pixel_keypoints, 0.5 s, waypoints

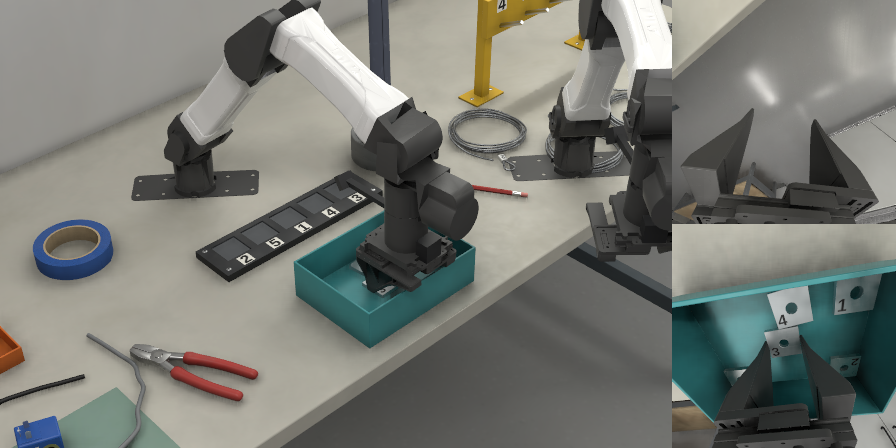R 64 74 1548, 3 79 61, 71 -45 55, 40. L 381 27 1453, 3 76 65, 100 -1 -3, 75. Camera 1003, -3 -80 -60

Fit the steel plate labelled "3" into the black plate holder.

R545455490534572492557547488 L804421500
